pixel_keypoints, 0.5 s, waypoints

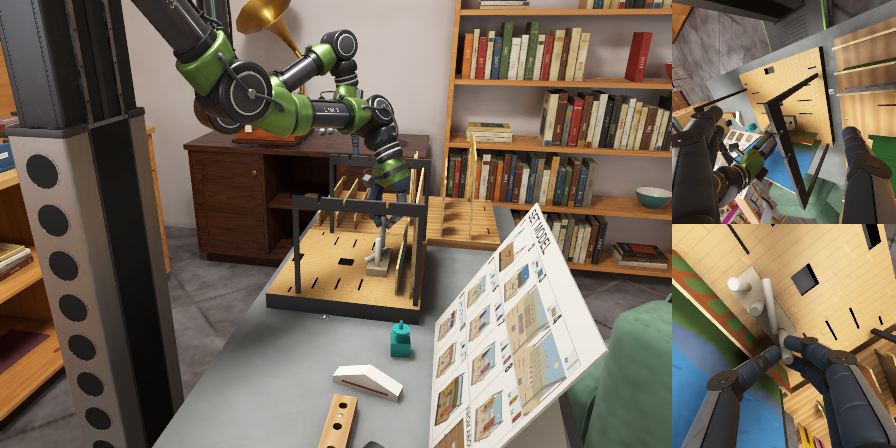R 112 -8 1140, -8 89 46, -74 -36 57, 1, tips 0 -10 145, 12 8 146, -12 7 147. L 16 -209 1262, -12 97 -20, 51 23 83, 126, tips 0 75 146, 12 -74 147, -12 -75 147. Base. Camera 529, 0 -93 -38

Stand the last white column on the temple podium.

R553427504549502505545498502t500503499i500497499m500497499 L511309500t500500500i500500500m500500500 B500500500
